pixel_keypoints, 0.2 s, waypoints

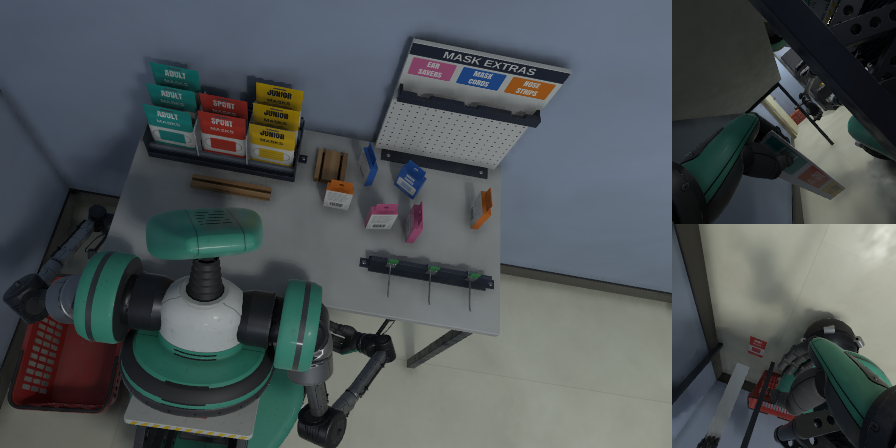R -31 315 1680, -89 -42 16, -6 47 88, 32, tips 15 23 124, 21 70 126, 4 70 126, -13 71 122, -27 72 109. L -509 87 1627, 59 45 67, -75 0 66, 0, tips 16 -41 124, 22 -55 125, 5 -53 125, -12 -50 122, -28 -52 110. Base. Camera 2043, 13 -40 -91

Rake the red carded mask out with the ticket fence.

R490613543458592520455598515t500500500i501499500m500500500r500500500l500500500 L290513492329536477331534469t498471485i497520491m500507497r501505497l500500500 B500500500
